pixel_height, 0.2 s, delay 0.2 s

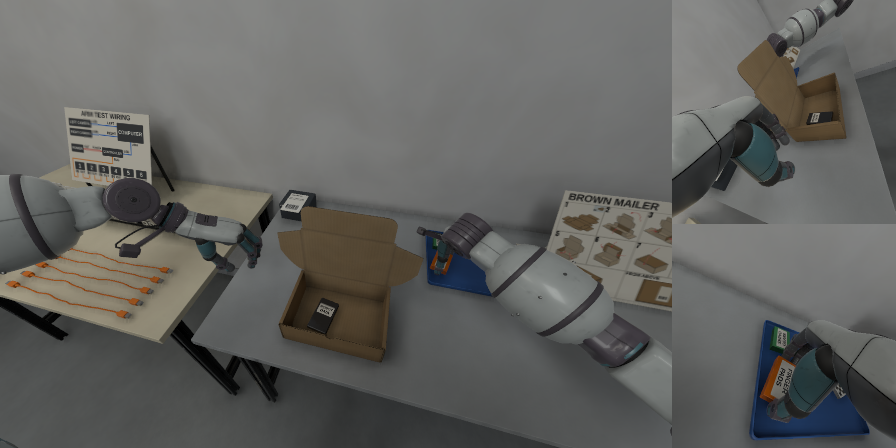R 349 612 518, 1 100 3, 54 -3 84, 74, tips 21 7 153, 30 101 155, 6 102 155. L -242 478 391, 13 99 3, -95 13 -27, 32, tips 21 -32 153, 30 -84 155, 6 -85 154. Base. Camera 655, 0 66 75, 100 0 0

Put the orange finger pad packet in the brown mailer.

R450247114500496500485t501516500i500491499m500496499 L239262177500500500499t500500501i500500499 B500500500
